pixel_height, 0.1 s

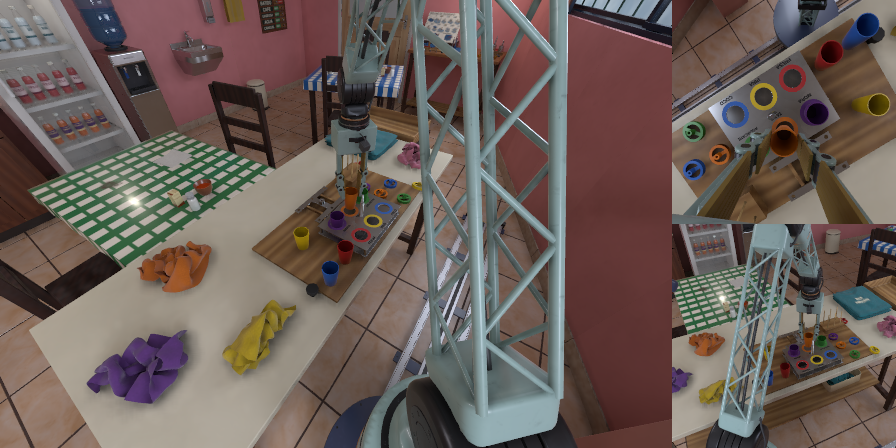R 53 554 735, 0 100 -1, -96 0 -27, 48. Base. Head -22 44. Camera 700, 0 70 71, 100 0 0

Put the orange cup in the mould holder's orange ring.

R350190141501500500490 B500500500 E501500
